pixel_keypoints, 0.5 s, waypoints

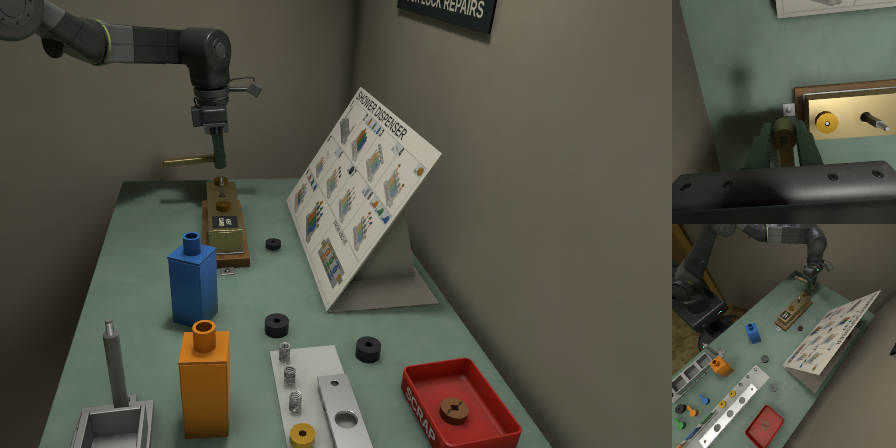R -245 -138 1103, 1 88 47, 24 46 -86, 25. Camera 498, 8 -89 -45

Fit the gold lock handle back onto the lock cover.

R384315395386405389386411406
